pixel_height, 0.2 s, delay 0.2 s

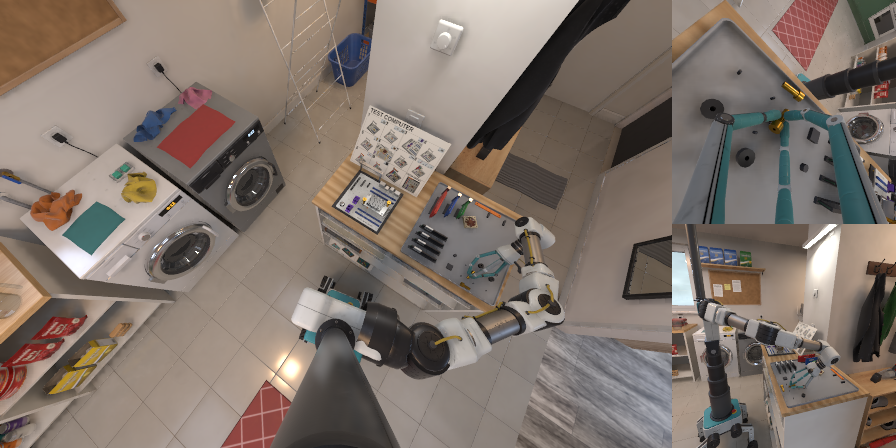R 611 1039 153, -58 71 -40, -78 -35 52, 7, tips 0 -12 199, 6 3 199, -9 6 199. Base. Camera 1063, -1 93 36, 100 1 0

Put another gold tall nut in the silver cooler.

R471274029501502498493t500504499i499500500m504496499 B500500500
